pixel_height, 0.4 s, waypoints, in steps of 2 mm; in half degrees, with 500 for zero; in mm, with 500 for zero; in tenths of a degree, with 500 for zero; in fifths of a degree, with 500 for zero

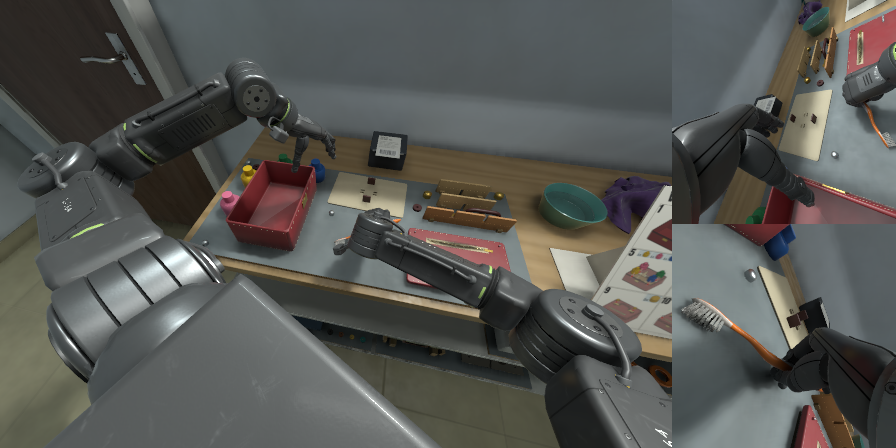R 109 521 374, 36 93 12, -4 -11 99, 0, tips 14 40 103, 20 42 105, 4 33 101, -8 37 47, -18 35 43. L -50 351 457, 0 100 0, -85 0 -53, 81, tips 13 10 103, 18 -89 104, 3 -90 105, -11 -90 102, -24 -88 86. Base. Head 38 52. Camera 1309, 0 79 61, 100 0 0

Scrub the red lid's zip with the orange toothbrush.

R376233393500500500500t504516492i496487494m500500501r500499500l500500500 L313160479500499500500 B500500500
